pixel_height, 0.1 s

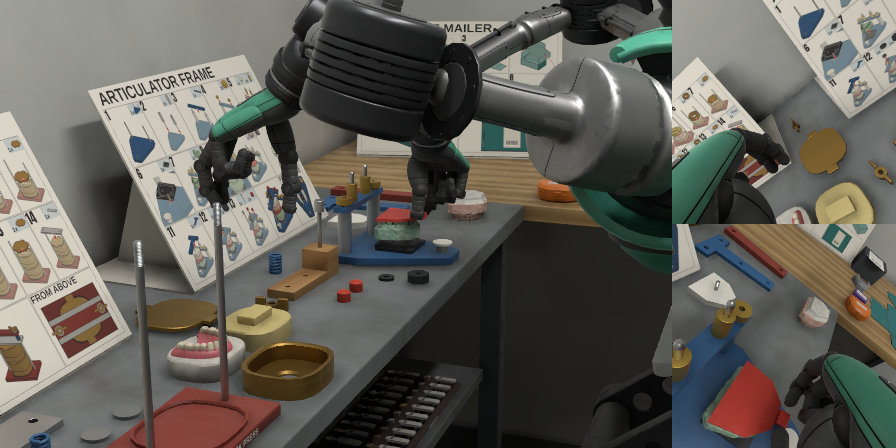R 121 420 1531, -8 100 -5, 35 7 94, 12, tips 17 28 107, 17 66 108, 7 44 72, -10 40 63, -21 40 57. L -98 305 1213, 0 100 0, 92 0 -39, 73, tips 15 -3 125, 24 -91 126, 6 -91 125, -10 -40 66, -22 -39 60. Base. Camera 479, 0 27 96, 100 1 0

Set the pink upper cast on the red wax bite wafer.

R423216063500500500501t500500500i500500500m500500502r500500502l500500501 L253197174500500500501t500500500i500500500m500499500r500500500l500500500
